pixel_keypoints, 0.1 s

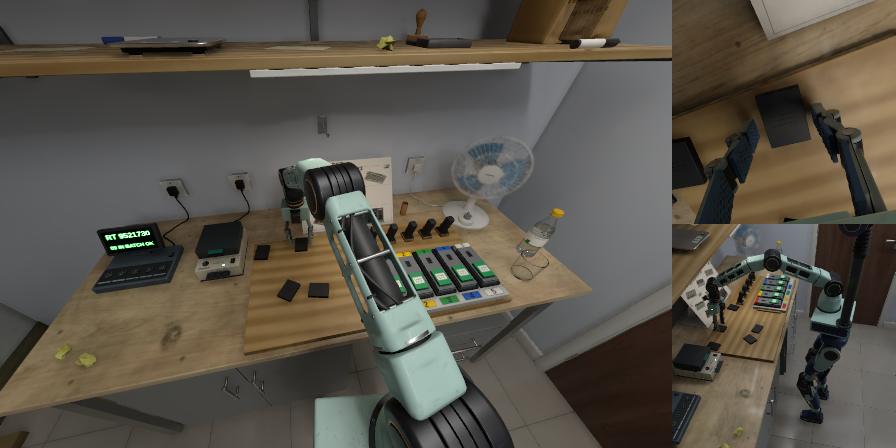R -142 62 896, 0 75 66, 99 -7 8, 64. Base. Camera 703, 0 -75 -67

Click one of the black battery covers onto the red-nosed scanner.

R460490508 B500500500
